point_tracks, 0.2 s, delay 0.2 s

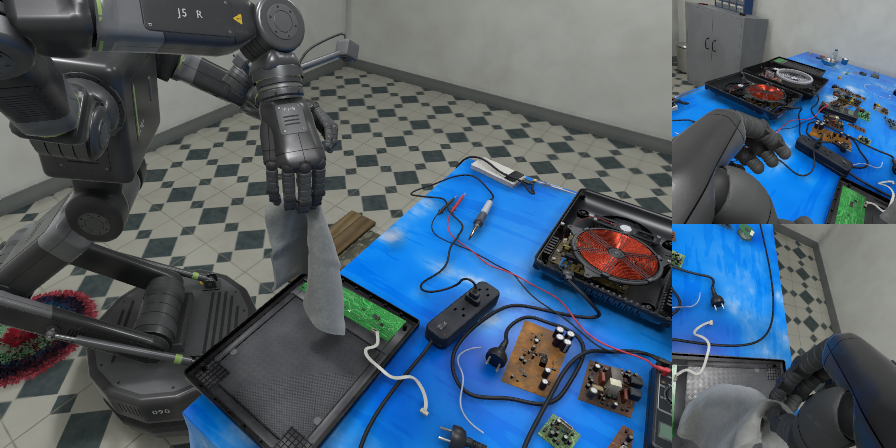R -43 -38 617, -3 72 69, 32 66 -68, 1, tips 16 42 122, 21 58 125, 3 57 125, -12 53 122, -28 55 109. L -50 -152 859, 23 95 -21, -97 24 3, 56, tips 15 -12 124, 21 -82 126, 4 -83 125, -12 -83 122, -28 -84 109. Camera 667, 0 -78 -63
0: (303.3, 122.1, 0.535)
1: (303.1, 191.8, 0.625)
2: (307.1, 200.9, 0.610)
3: (0.016, 0.042, 0.122)
4: (0.021, 0.058, 0.125)
5: (0.003, 0.057, 0.125)
6: (-0.012, 0.053, 0.122)
7: (-0.028, 0.055, 0.109)
10: (297.0, 93.3, 0.885)
11: (291.3, 151.3, 0.860)
12: (328.0, 142.1, 0.858)
13: (0.015, -0.012, 0.124)
14: (0.021, -0.082, 0.126)
15: (0.004, -0.083, 0.125)
16: (-0.012, -0.083, 0.122)
17: (-0.028, -0.084, 0.109)

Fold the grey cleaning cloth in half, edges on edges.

0: (310.0, 109.3, 0.562)
1: (310.5, 177.9, 0.652)
2: (312.5, 186.1, 0.638)
3: (0.016, 0.051, 0.118)
4: (0.021, 0.050, 0.122)
5: (0.005, 0.054, 0.123)
10: (282.4, 119.7, 0.896)
11: (275.7, 172.8, 0.847)
12: (312.6, 161.9, 0.845)
13: (0.015, -0.011, 0.124)
